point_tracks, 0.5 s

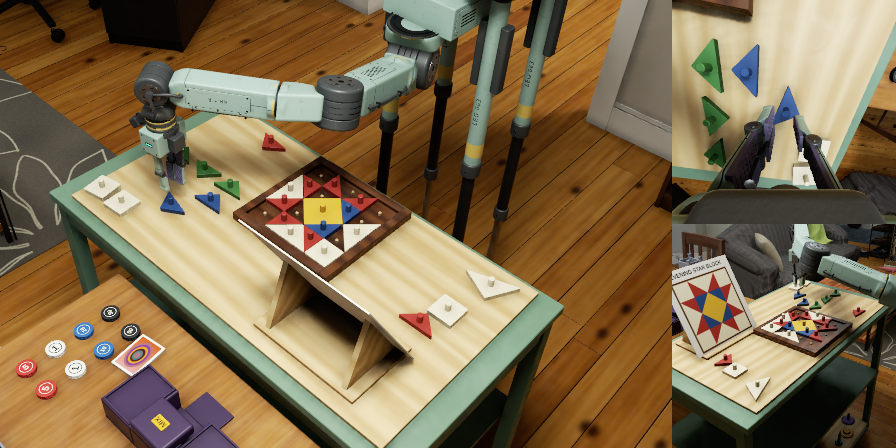R -360 -98 1716, -2 72 69, -56 57 -61, 24. Base. Camera 2038, 3 -72 -69
0: (162.2, 133.8, 1.633)
1: (176.2, 172.4, 1.730)
2: (162.3, 183.3, 1.703)
base: (0.000, 0.000, 0.000)

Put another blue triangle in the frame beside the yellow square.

0: (160.5, 135.5, 1.637)
1: (174.1, 174.3, 1.733)
2: (159.9, 184.9, 1.706)
